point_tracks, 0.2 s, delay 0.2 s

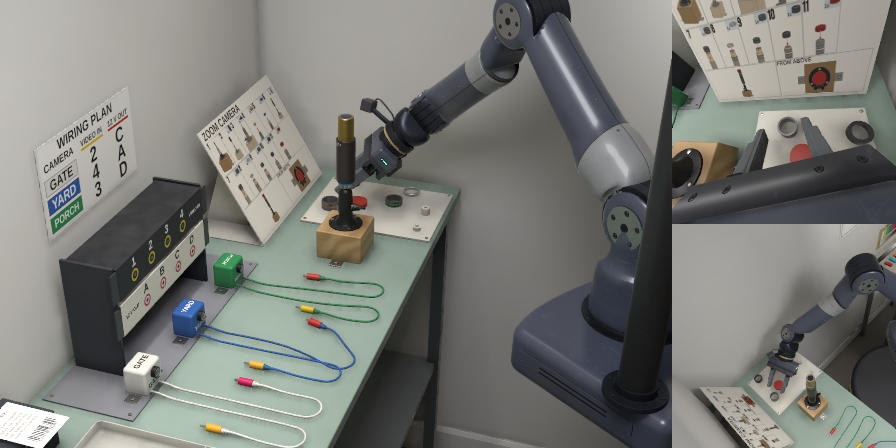R 14 -81 1902, -73 57 36, 6 -48 87, 50. Camera 912, 0 -87 -49
0: (388.9, 143.9, 1.858)
1: (341.2, 189.4, 1.872)
2: (343.0, 173.3, 1.933)

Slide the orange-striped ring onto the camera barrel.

0: (387.7, 145.8, 1.860)
1: (339.9, 191.1, 1.873)
2: (341.8, 175.1, 1.934)
